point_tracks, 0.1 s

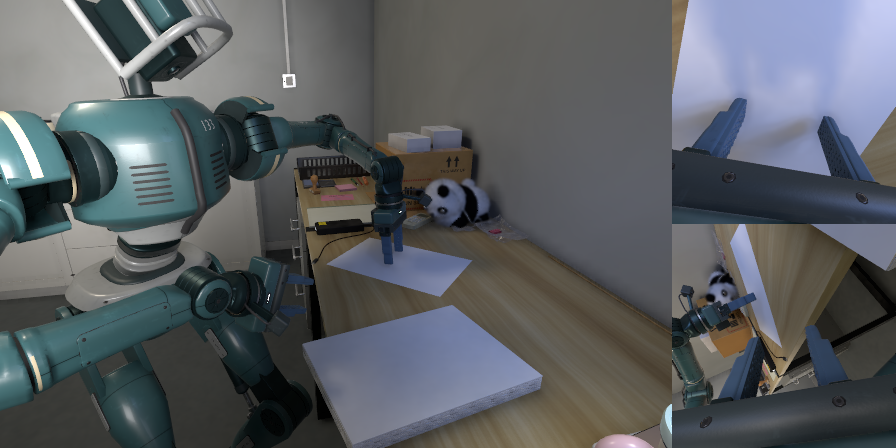R -61 128 711, 58 16 80, -25 97 -1, 42. L 144 72 987, 12 95 30, -43 32 -84, 72. Camera 429, -3 -94 -34
0: (250.5, 292.7, 0.615)
1: (305.2, 277.2, 0.711)
2: (296.5, 310.9, 0.710)
10: (388.9, 205.5, 0.952)
11: (386.8, 259.0, 0.949)
12: (398.1, 245.1, 1.026)

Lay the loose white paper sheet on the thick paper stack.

0: (246.3, 307.9, 0.655)
1: (302.4, 284.7, 0.741)
2: (296.2, 316.2, 0.748)
10: (388.8, 207.5, 0.954)
11: (386.8, 260.9, 0.950)
12: (398.1, 246.8, 1.028)
